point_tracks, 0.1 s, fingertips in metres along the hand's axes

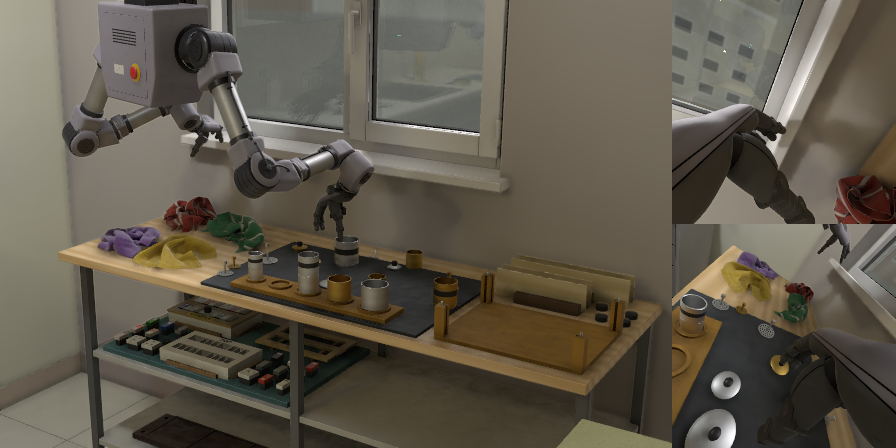R -18 18 2800, -1 96 29, -58 -24 78, 84, tips 14 -3 125, 25 96 126, 5 96 126, -11 40 66, -27 38 59. L -425 -256 3262, -21 61 76, -65 50 -58, 96, tips 15 12 123, 26 -105 124, 5 -106 125, -16 -106 122, -40 -102 103. Base. Camera 970, 1 -96 -28
0: (329.3, 188.0, 2.765)
1: (339.5, 233.9, 2.759)
2: (318.3, 224.8, 2.840)
3 thumb: (0.014, -0.003, 0.125)
4 index: (0.025, 0.096, 0.126)
5 middle: (0.005, 0.096, 0.126)
6 ring: (-0.011, 0.040, 0.066)
7 little: (-0.027, 0.038, 0.059)
10: (209.5, 119.4, 3.170)
11: (192.4, 152.7, 3.229)
12: (218.1, 136.8, 3.295)
13 thumb: (0.015, 0.012, 0.123)
14 index: (0.026, -0.105, 0.124)
15 middle: (0.005, -0.106, 0.125)
16 ring: (-0.016, -0.106, 0.122)
17 little: (-0.040, -0.102, 0.103)
base: (0.000, 0.000, 0.000)

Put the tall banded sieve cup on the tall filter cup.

0: (335.4, 185.6, 2.815)
1: (345.5, 230.8, 2.808)
2: (325.2, 221.9, 2.891)
3 thumb: (0.015, -0.003, 0.125)
6 ring: (-0.012, 0.040, 0.066)
10: (209.6, 119.4, 3.171)
11: (192.4, 152.8, 3.229)
12: (218.1, 136.9, 3.295)
